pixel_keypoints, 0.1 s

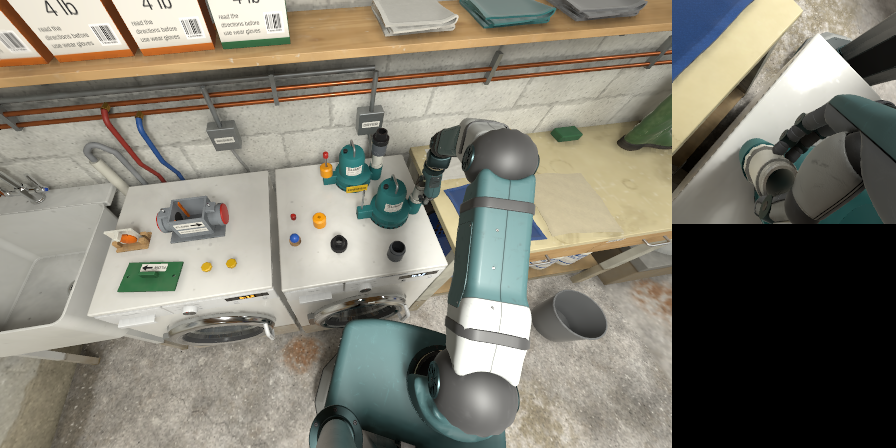R 315 -131 954, -8 -8 99, 10 99 9, 43, tips 12 17 124, 22 73 125, 5 77 125. Base. Head 15 58. Camera 879, 0 -53 -85

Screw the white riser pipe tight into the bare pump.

R596443501584435502584455500t504523495i498488497m499490497 B500500500 E499500
